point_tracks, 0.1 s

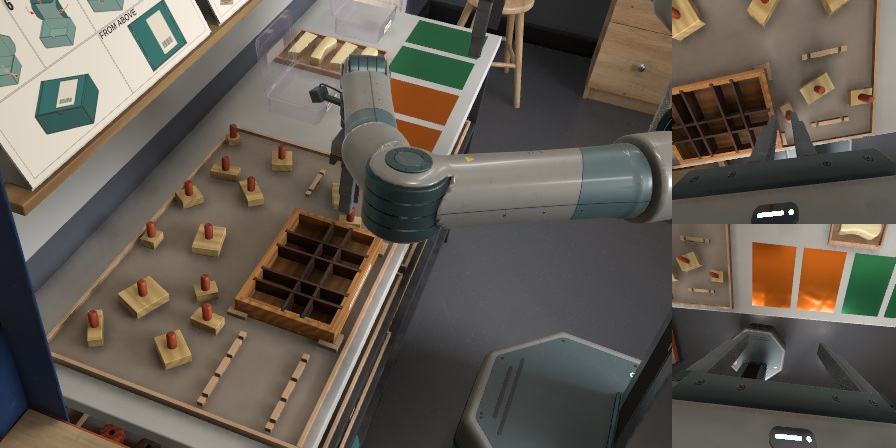R 301 -381 1507, -8 74 66, 40 -58 70, 128. L 25 -42 1366, -9 75 66, 40 -58 71, 25. Base. Camera 953, 8 -74 -66
0: (496.8, -21.9, 1.427)
1: (473.6, 50.5, 1.455)
2: (492.9, 20.8, 1.559)
10: (355.2, 146.7, 1.287)
11: (353.1, 193.1, 1.382)
12: (343.6, 206.8, 1.350)
base: (0.000, 0.000, 0.000)

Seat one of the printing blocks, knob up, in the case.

0: (496.9, -21.8, 1.427)
1: (473.6, 50.5, 1.454)
2: (492.9, 20.8, 1.559)
10: (358.7, 145.9, 1.296)
11: (356.5, 191.7, 1.391)
12: (347.0, 205.4, 1.360)
